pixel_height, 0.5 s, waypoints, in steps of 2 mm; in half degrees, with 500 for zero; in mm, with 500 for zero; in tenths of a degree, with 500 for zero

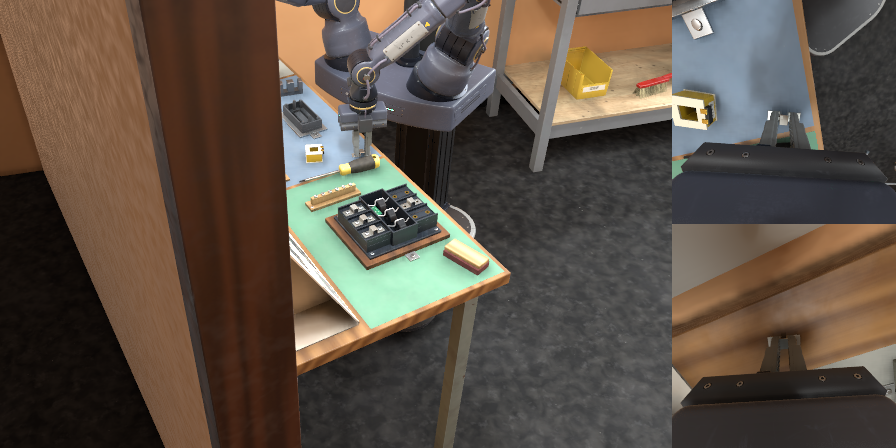R -611 1039 1839, -10 99 -3, -22 1 97, 11. L 59 1039 1524, 0 100 0, 99 0 16, 15. Base. Camera 1915, 0 64 77, 100 0 0

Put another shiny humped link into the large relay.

R117082443500500500489 L361146443500500500485 B500500500
